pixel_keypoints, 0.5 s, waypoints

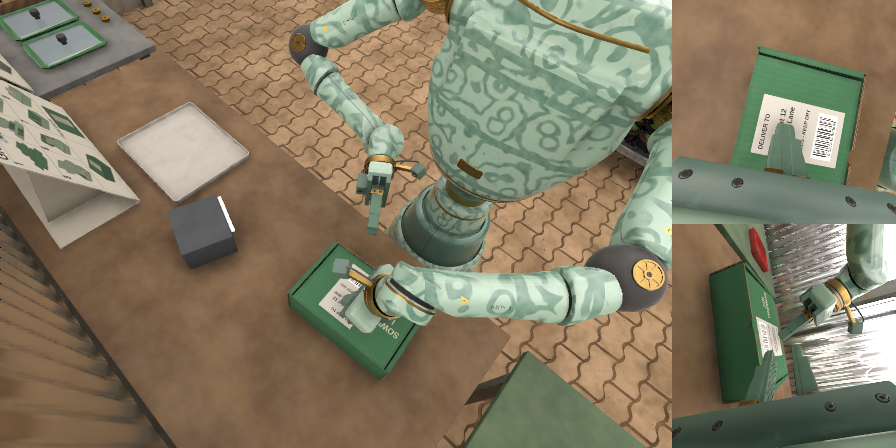R 75 5 753, -15 90 -40, -2 -40 -91, 20. L 24 146 697, -39 24 89, 61 -65 45, 0. Base. Camera 773, 7 -51 -85

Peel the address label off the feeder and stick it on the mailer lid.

R542427500535508500536495500 L550597537521599531515610532 B500500500
